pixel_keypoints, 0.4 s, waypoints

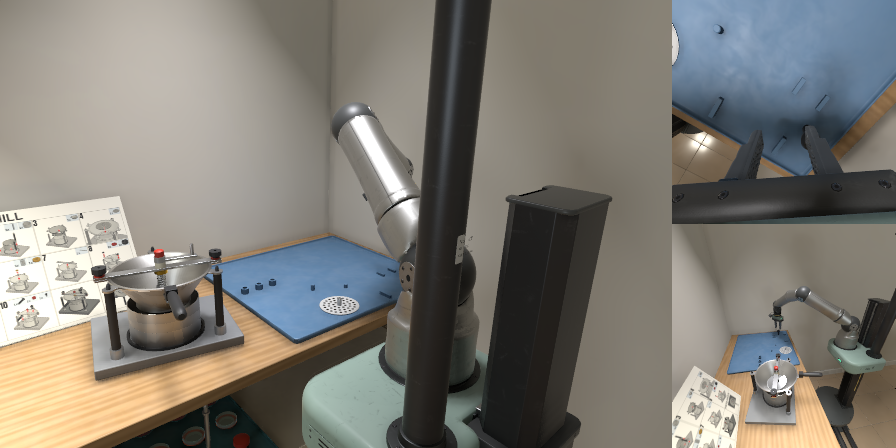R 173 61 1339, -2 96 29, 17 -28 95, 46. Base. Camera 567, 2 -96 -29

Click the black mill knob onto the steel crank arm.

R575478527571540528573529526 B500500500
